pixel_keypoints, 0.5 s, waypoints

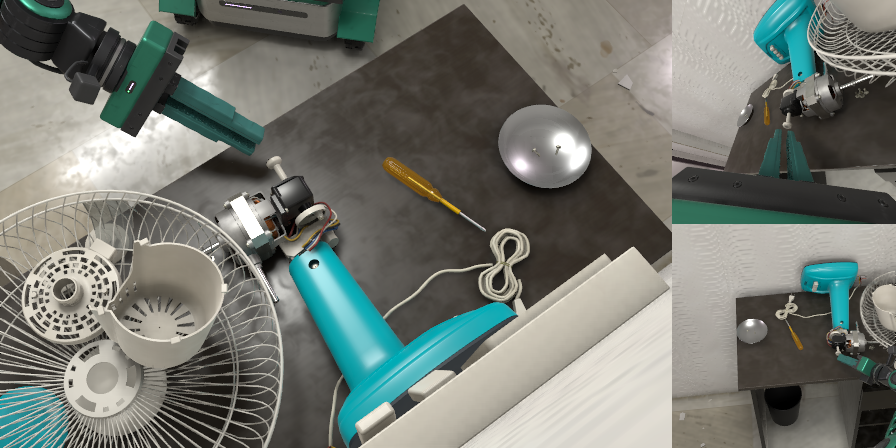R -106 -106 928, 83 44 35, -56 60 58, 10. Camera 901, 0 -35 -94

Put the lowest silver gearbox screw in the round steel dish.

R325366539417421514409442519
